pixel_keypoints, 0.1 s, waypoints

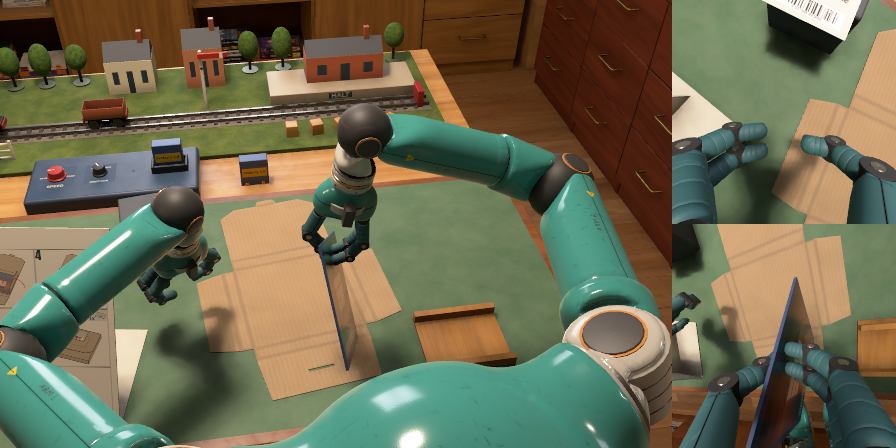R -7 42 1088, -19 69 70, 98 8 19, 0, tips 0 -9 145, 12 8 145, -12 8 144. L -258 102 1194, -16 51 85, 80 -43 41, 31, tips 0 25 129, 12 -24 130, -12 -23 131. Base. Camera 920, 0 -76 -65

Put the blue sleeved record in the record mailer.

R506464501485542505498541507t500530479i500479489m500482492 L344537501362577501331600500t500500500i500500500m500500500 B500500500
